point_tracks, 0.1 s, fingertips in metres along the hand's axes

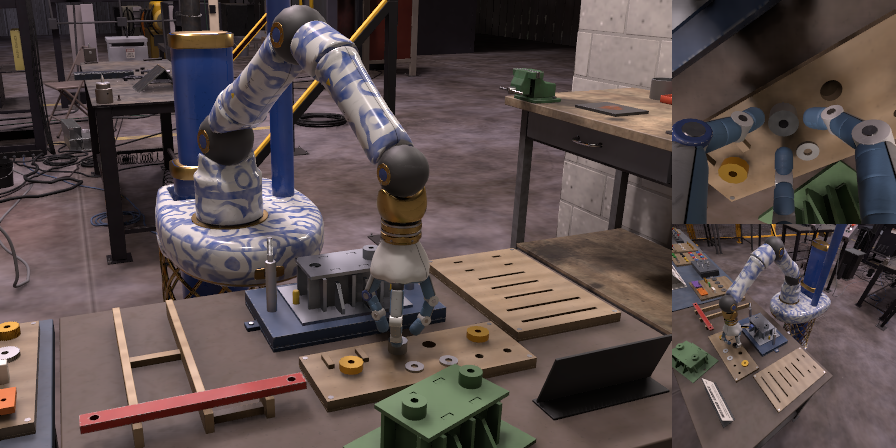R 96 162 1096, 0 94 33, 77 21 -60, 40, tips 0 -28 147, 24 14 147, -24 14 147. Base. Camera 1388, 0 -94 -33
0: (399.5, 255.7, 1.056)
1: (381.7, 322.4, 1.114)
2: (413.6, 333.9, 1.078)
3 thumb: (0.000, -0.028, 0.147)
4 index: (0.024, 0.014, 0.147)
5 middle: (-0.024, 0.014, 0.147)
base: (0.000, 0.000, 0.000)

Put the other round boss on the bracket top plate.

0: (398.8, 265.8, 1.061)
1: (383.8, 332.8, 1.116)
2: (410.2, 342.5, 1.086)
3 thumb: (0.000, -0.023, 0.147)
4 index: (0.020, 0.011, 0.147)
5 middle: (-0.019, 0.011, 0.147)
